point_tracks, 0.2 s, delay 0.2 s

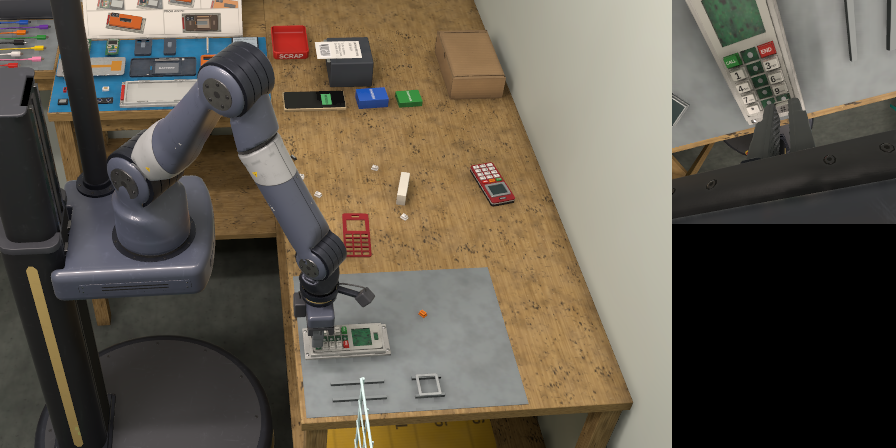R -36 212 1742, -5 71 70, 10 70 -71, 12. Base. Camera 1410, 4 -72 -70
0: (318.1, 293.8, 1.658)
1: (315.3, 329.2, 1.754)
2: (316.7, 342.7, 1.731)
base: (0.000, 0.000, 0.000)

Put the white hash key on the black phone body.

0: (318.2, 295.9, 1.662)
1: (315.5, 331.8, 1.756)
2: (316.8, 344.2, 1.735)
